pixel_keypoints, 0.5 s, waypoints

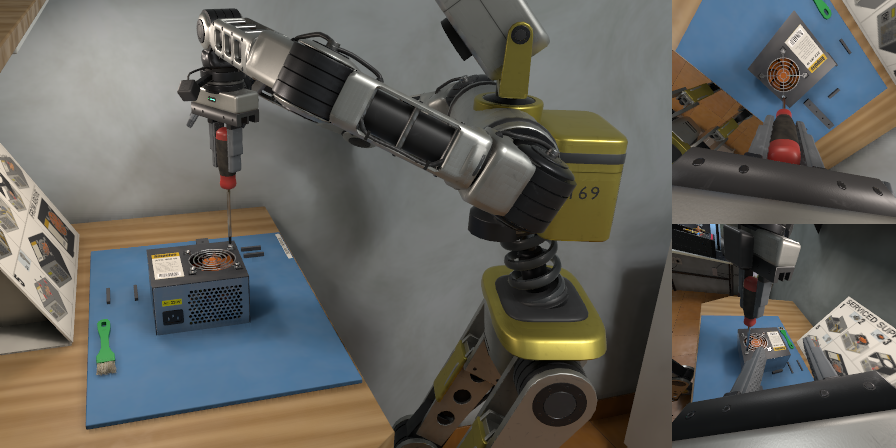R -227 -170 1245, -20 67 -72, -87 -46 -19, 52. L -178 -102 1138, -2 92 40, -75 -28 60, 29. Base. Camera 612, 2 -92 -40

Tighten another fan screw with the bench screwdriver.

R393303500391371500354341500 L388305503390408505391419500
